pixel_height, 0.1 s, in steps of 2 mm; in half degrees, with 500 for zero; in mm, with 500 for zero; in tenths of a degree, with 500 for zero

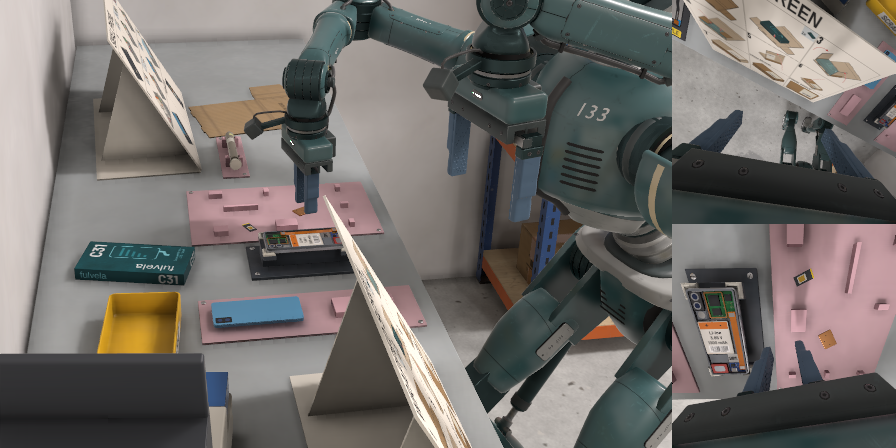R -32 726 1451, 0 100 1, -38 -1 92, 31. L 173 457 959, 0 100 0, -43 0 90, 110. Base. Camera 1570, 1 47 88, 100 -2 0

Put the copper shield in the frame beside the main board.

R304187420500478500500 L486185556 B500500500
